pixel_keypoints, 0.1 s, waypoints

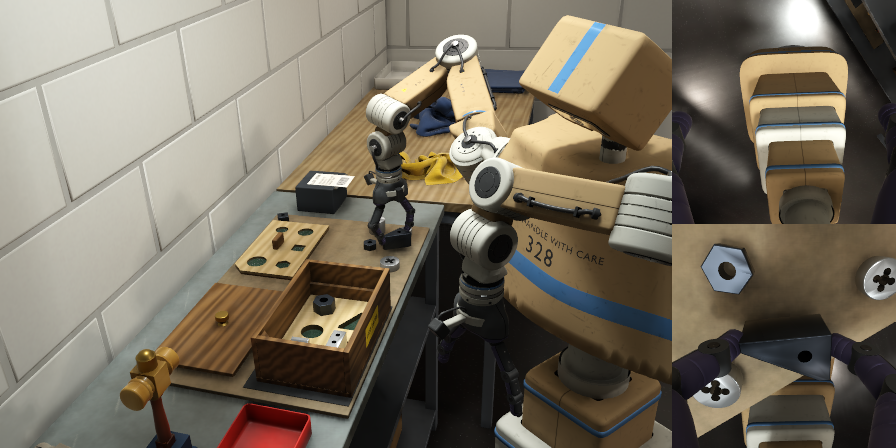R 137 25 1615, 11 87 48, 83 -34 45, 53, tips 0 -34 145, 0 36 146. L 209 229 998, 6 89 45, -56 -34 75, 126, tips 0 75 146, 0 -74 147. Camera 815, -6 -89 -45

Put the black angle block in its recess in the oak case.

R550425486544500488563488484t500537486i500447474 L643629500606694500677770500
